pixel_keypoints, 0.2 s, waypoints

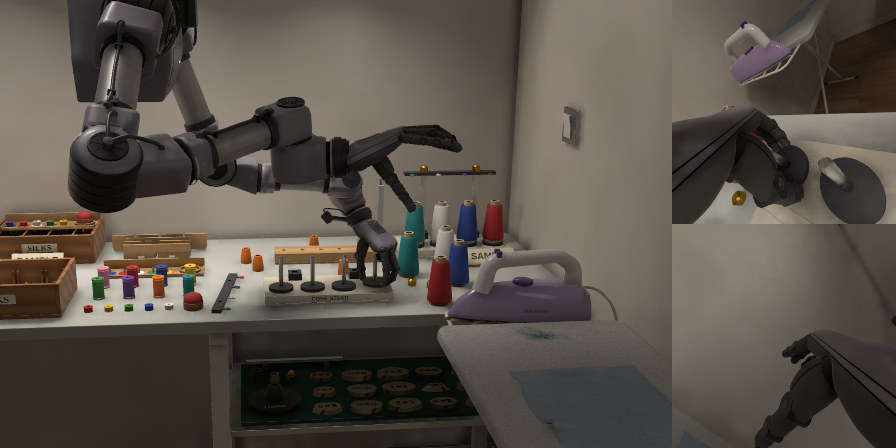R 153 -77 1371, 81 58 5, 58 -81 -11, 96, tips 15 -12 123, 26 105 124, 5 106 125, -16 106 122, -40 102 103. L 93 129 2021, 0 97 25, -78 -16 61, 49, tips 15 -11 124, 23 -75 125, 5 -74 125, -12 -42 56, -28 -39 51. Base. Camera 704, 1 -96 -26

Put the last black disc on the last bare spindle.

R533362500572470500615383500t500500500i500500500r500500500 L539511501530581499548587503t501487499i499506499m500507499r500500500l500500500
